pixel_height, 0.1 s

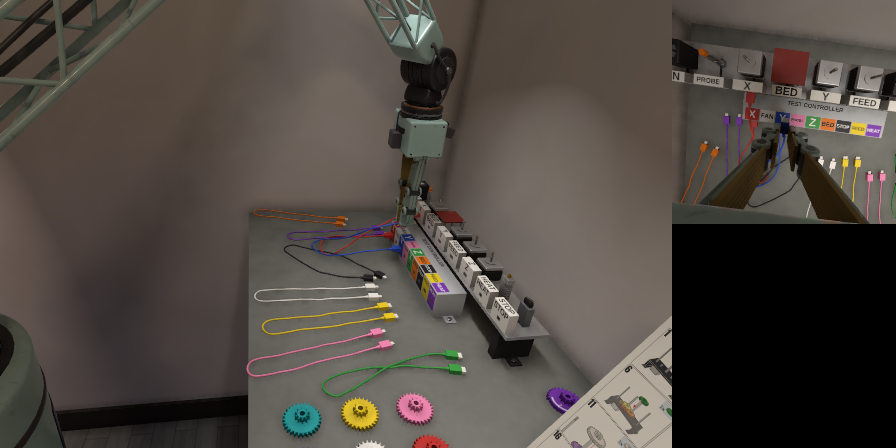R 200 446 952, 1 100 2, 17 2 -99, 15. Base. Camera 573, 3 45 89, 100 -8 0

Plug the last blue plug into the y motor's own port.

R415226116498500500485 B500500500
